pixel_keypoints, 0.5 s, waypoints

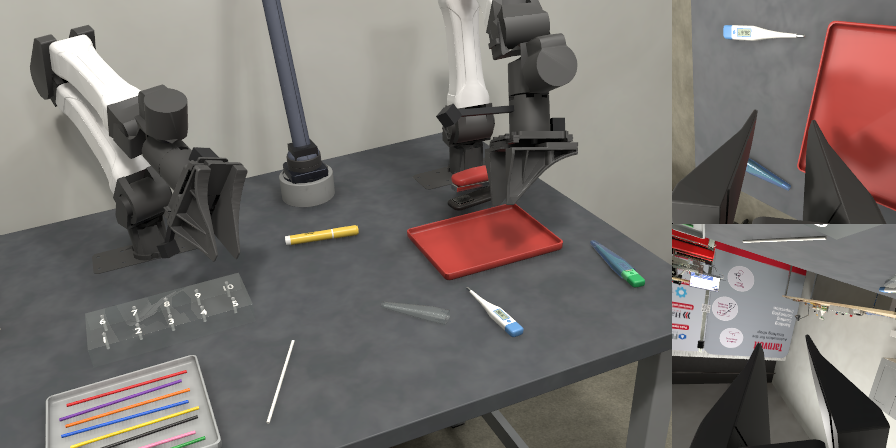R -151 37 947, 63 59 -50, 65 -5 76, 36. L 239 -38 1019, 3 100 1, -20 0 98, 44. Camera 599, -9 -87 -49

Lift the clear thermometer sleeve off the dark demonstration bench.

R361455510407519516429525523 L605396429626512452623531452
